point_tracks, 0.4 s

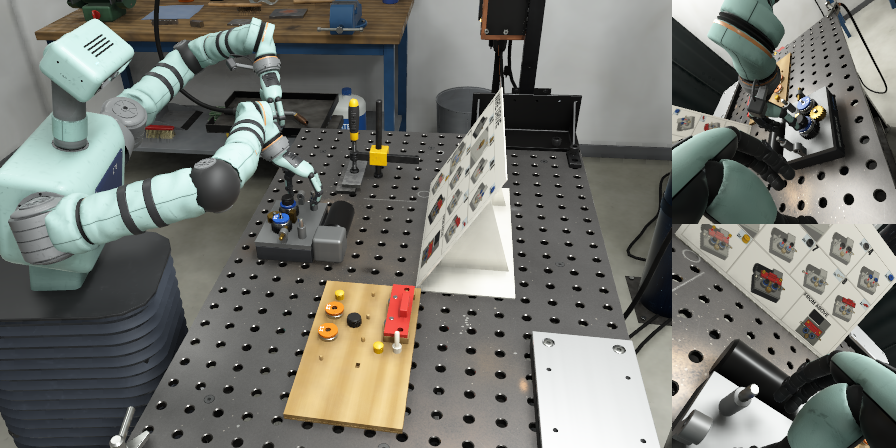R -71 -58 1388, 5 83 55, 90 21 -39, 50, tips 21 3 104, 18 65 105, 3 65 105. L -149 -244 1501, 5 83 55, -37 -50 79, 35, tips 13 -16 104, 18 -63 105, 3 -63 105. Camera 814, -5 -83 -55
0: (298.7, 147.8, 1.321)
1: (289.3, 193.6, 1.401)
2: (317.1, 199.5, 1.375)
3: (0.021, 0.003, 0.104)
4: (0.018, 0.065, 0.105)
5: (0.003, 0.065, 0.105)
10: (267.3, 72.6, 1.435)
11: (269.5, 116.9, 1.523)
12: (276.2, 125.3, 1.480)
13: (0.013, -0.016, 0.104)
14: (0.018, -0.063, 0.105)
15: (0.003, -0.063, 0.105)

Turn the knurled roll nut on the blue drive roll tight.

0: (288.2, 151.6, 1.312)
1: (282.3, 198.2, 1.389)
2: (304.3, 202.9, 1.367)
3: (0.016, 0.018, 0.104)
10: (267.4, 72.6, 1.434)
11: (269.6, 116.9, 1.522)
12: (276.3, 125.4, 1.479)
13: (0.013, -0.015, 0.104)
